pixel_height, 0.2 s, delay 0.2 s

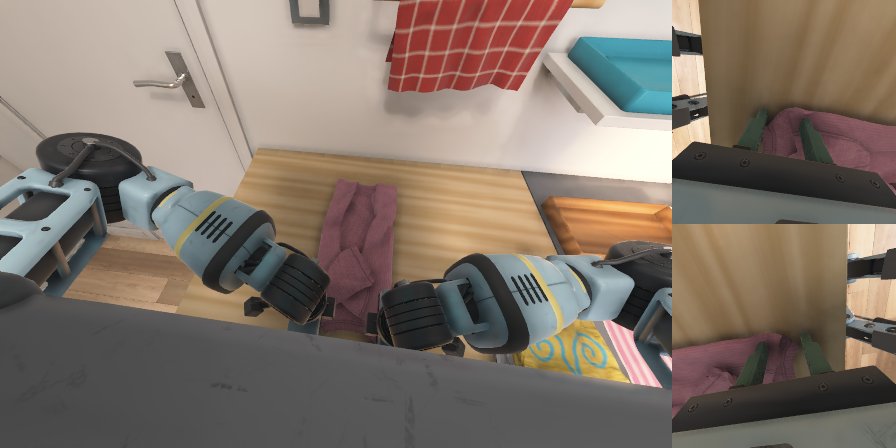R 90 517 97, -4 99 10, -14 9 -99, 46. L -42 516 131, 5 100 9, 13 -9 99, 46. Base. Head 8 55. Camera 532, 0 82 57, 100 0 0

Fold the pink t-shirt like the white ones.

R380331013500500499486 L315313014500500500486
